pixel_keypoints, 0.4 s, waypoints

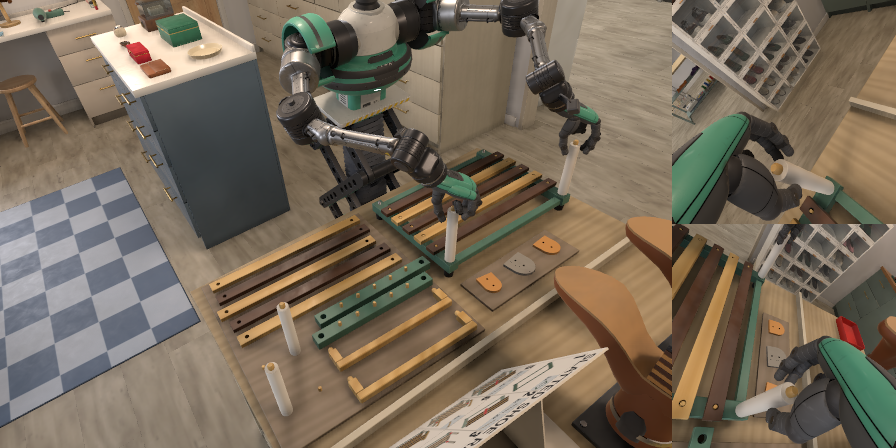R 255 -21 987, 10 75 65, 97 -21 9, 32, tips 15 23 124, 23 70 125, 6 70 125, -10 40 66, -21 40 59. L 593 -186 1121, 12 75 65, -99 16 0, 32, tips 15 -23 124, 24 -70 126, 6 -70 125, -10 -40 66, -22 -39 59. Base. Camera 839, -11 -76 -65

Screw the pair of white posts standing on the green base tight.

R619416500607490495623478506t500500500i500500500m500500500r500500500l500500501 L748320499727392493745380507t500499500i500500500m500499499r500500500l500500500 B500500500
